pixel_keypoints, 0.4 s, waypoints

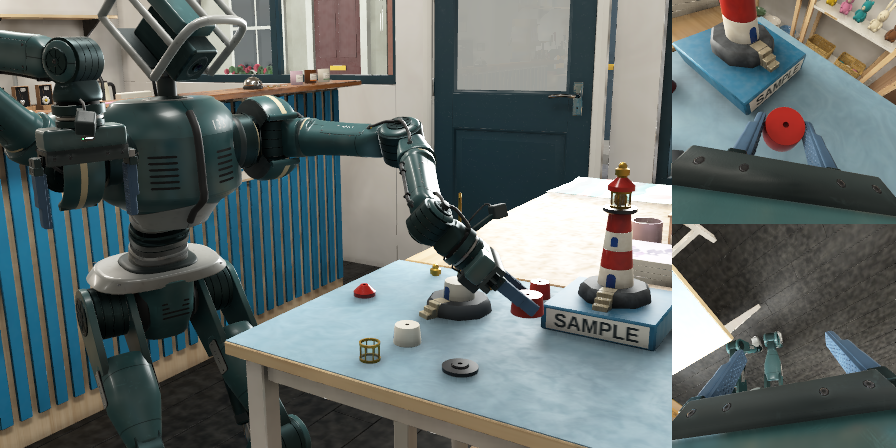R -344 -16 1042, 3 97 24, -80 16 -57, 110. L 315 126 1224, 78 62 7, -11 24 -96, 51. Base. Camera 497, -3 -97 -24

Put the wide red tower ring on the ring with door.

R246354500 L612422519669495523665482515 B500500500
